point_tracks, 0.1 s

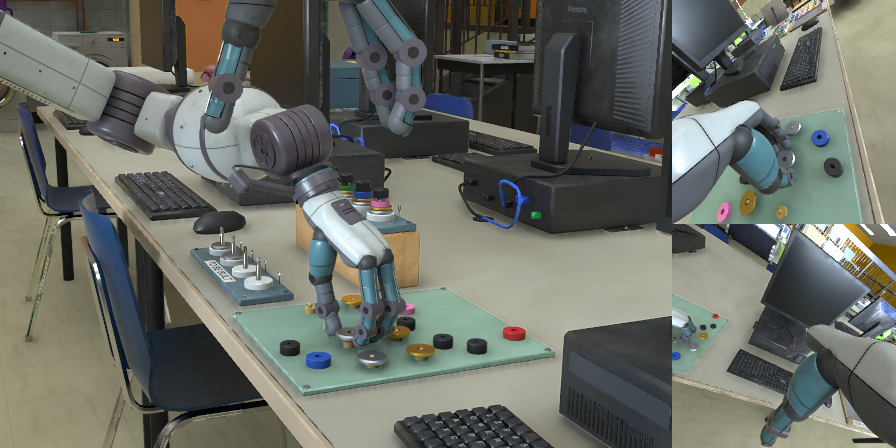R -22 -90 749, -1 97 23, 98 -4 19, 119, tips 21 -14 152, 30 130 154, 6 130 155. L 18 129 1193, 0 97 24, -78 -15 60, 31, tips 22 -32 153, 34 -83 154, 9 -83 155. Base. Camera 428, 1 -97 -23
0: (306.6, -48.4, 0.721)
1: (218.4, 110.6, 0.736)
2: (391.7, 107.9, 0.763)
3: (0.021, -0.014, 0.152)
4: (0.030, 0.130, 0.154)
5: (0.006, 0.130, 0.155)
10: (350.4, 233.2, 1.165)
11: (333.8, 321.2, 1.209)
12: (365.8, 329.9, 1.178)
13: (0.022, -0.032, 0.153)
14: (0.034, -0.083, 0.154)
15: (0.009, -0.083, 0.155)
base: (0.000, 0.000, 0.000)

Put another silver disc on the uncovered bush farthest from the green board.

0: (306.5, -48.4, 0.722)
1: (218.3, 110.5, 0.736)
2: (391.6, 107.9, 0.763)
10: (350.2, 226.4, 1.163)
11: (338.2, 316.1, 1.202)
12: (360.9, 322.1, 1.180)
13: (0.022, -0.038, 0.152)
14: (0.033, -0.081, 0.154)
15: (0.009, -0.080, 0.154)
